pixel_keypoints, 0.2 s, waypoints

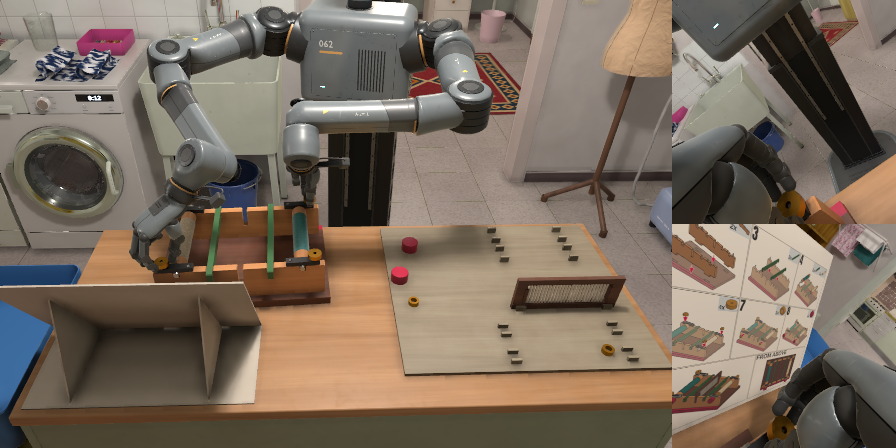R -349 73 1086, -5 81 58, -83 28 -48, 23, tips 16 27 124, 25 66 124, 6 68 125, -13 40 58. L -63 -68 1278, -2 78 63, 7 63 -77, 23, tips 17 -26 123, 25 -66 125, 6 -67 124, -13 -40 58. Base. Camera 839, 1 -80 -60

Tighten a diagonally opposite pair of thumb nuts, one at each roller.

R317478501337544504315560496t500498500i500503500m500502500r500500500 L472390501475464499469446502t500502500i500498500m500498500r500500500 B500500500
